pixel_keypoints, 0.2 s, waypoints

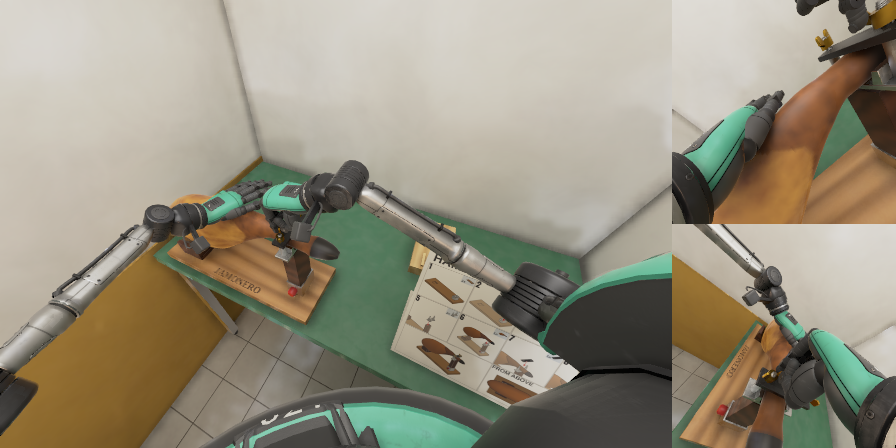R -125 9 553, -23 57 79, -87 -48 9, 0, tips 21 44 80, 17 49 125, 6 43 74, -10 40 66, -23 39 60. L -226 -12 696, 31 34 89, -57 81 -11, 29, tips 55 -104 74, 27 -144 97, 4 -153 102, -18 -145 98, -40 -123 86. Base. Head -16 48. Camera 726, 0 -67 -74

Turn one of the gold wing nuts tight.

R456447514454505511446499511t500500500i499502500m500500500r500500500l500500500 L387472520410511517423486518t501500501i500501500m500500501r501500500 B500500500
